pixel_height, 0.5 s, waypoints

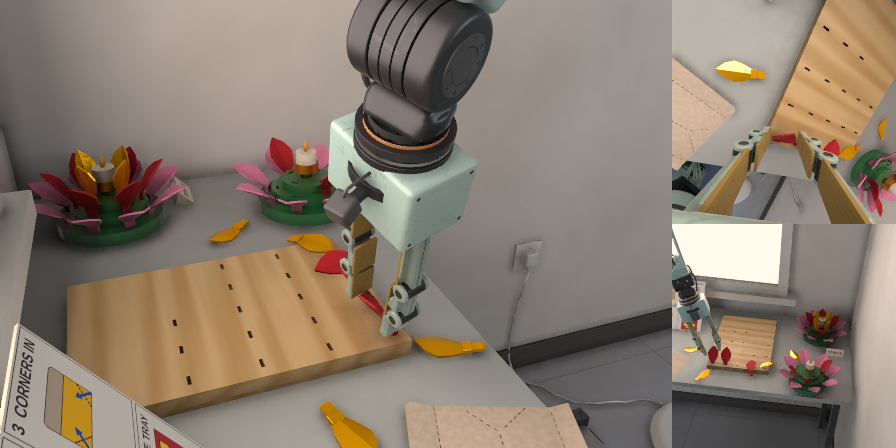R 49 415 613, -5 94 34, -58 -30 75, 54. Base. Camera 506, 0 46 89, 100 0 0

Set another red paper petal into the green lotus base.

R376296090500500500491
